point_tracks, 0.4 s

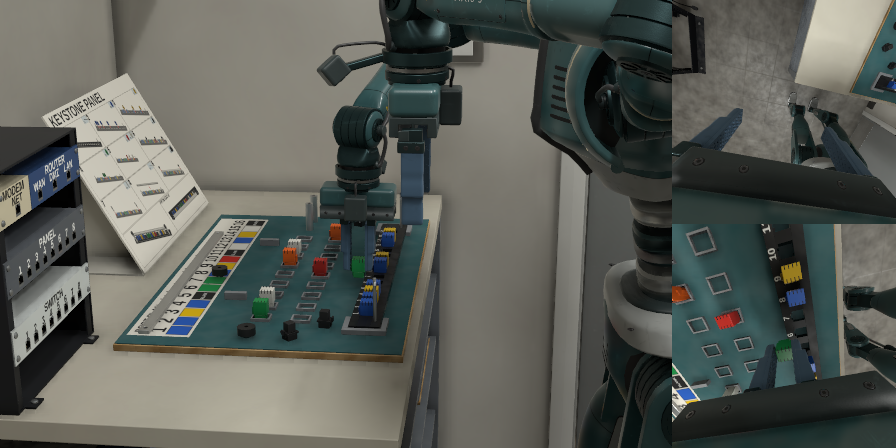R 34 57 1671, 0 96 30, 99 4 -13, 21. L 83 -29 1126, 2 96 30, 14 -29 95, 110. Base. Camera 1487, -2 -96 -30
0: (357.4, 184.7, 1.636)
1: (343.7, 259.9, 1.674)
2: (370.6, 261.1, 1.669)
10: (415.9, 78.9, 1.090)
11: (419.7, 178.7, 1.187)
12: (410.9, 212.9, 1.064)
base: (0.000, 0.000, 0.000)

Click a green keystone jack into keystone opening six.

0: (375.3, 185.6, 1.641)
1: (368.5, 260.9, 1.678)
2: (381.7, 261.4, 1.675)
10: (416.0, 79.2, 1.090)
11: (419.7, 178.8, 1.187)
12: (410.9, 213.2, 1.064)
